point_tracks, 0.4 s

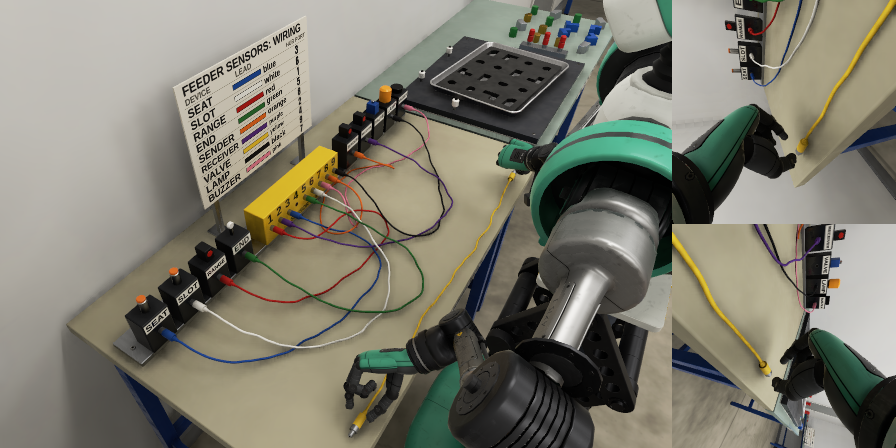R 483 -151 1320, 40 10 91, -83 -38 40, 13, tips 15 27 124, 15 67 126, 7 43 74, -10 40 66, -21 39 60. L 43 315 832, -38 92 7, 84 38 -40, 14, tips 16 -26 124, 15 -67 125, 6 -43 74, -10 -41 66, -21 -39 60. Base. Camera 840, -1 -73 -69
0: (509.7, 157.6, 1.210)
1: (518.6, 169.4, 1.313)
2: (506.9, 165.4, 1.326)
3: (0.015, 0.027, 0.124)
4: (0.015, 0.067, 0.126)
5: (0.007, 0.043, 0.074)
6: (-0.010, 0.040, 0.066)
7: (-0.021, 0.039, 0.060)
10: (387.6, 343.5, 0.824)
11: (368.9, 412.1, 0.825)
12: (351.9, 401.7, 0.839)
13: (0.016, -0.026, 0.124)
14: (0.015, -0.067, 0.125)
15: (0.006, -0.043, 0.074)
16: (-0.010, -0.041, 0.066)
17: (-0.021, -0.039, 0.060)
base: (0.000, 0.000, 0.000)

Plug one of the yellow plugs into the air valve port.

0: (509.7, 162.2, 1.220)
1: (516.4, 172.8, 1.326)
2: (505.5, 169.4, 1.337)
3: (0.015, 0.028, 0.124)
4: (0.015, 0.065, 0.126)
5: (0.006, 0.043, 0.074)
10: (385.4, 347.9, 0.834)
11: (365.6, 414.9, 0.835)
12: (354.1, 408.2, 0.844)
13: (0.015, -0.032, 0.123)
14: (0.016, -0.060, 0.123)
16: (-0.010, -0.041, 0.064)
17: (-0.021, -0.039, 0.058)
